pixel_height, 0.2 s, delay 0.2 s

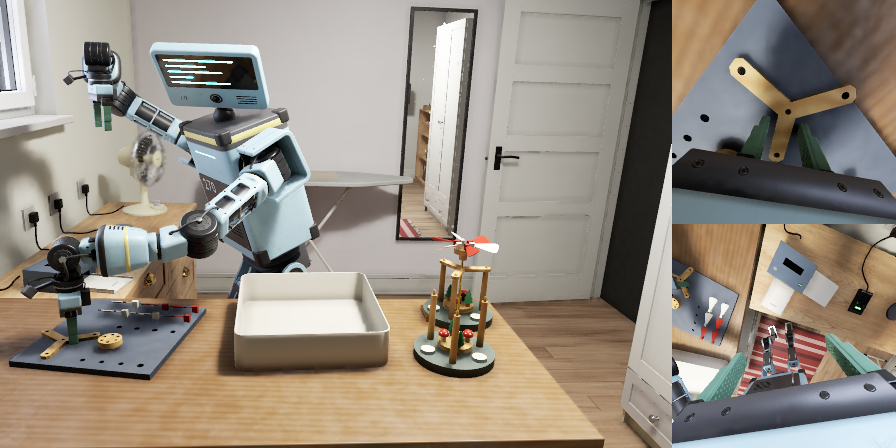R -711 176 1697, 0 100 0, -58 0 82, 110. L -619 635 1209, 0 100 0, -44 0 90, 39. Base. Camera 666, 1 27 96, 100 -3 0

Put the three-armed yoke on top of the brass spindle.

R102124490 L072334030500500500461 B500500500
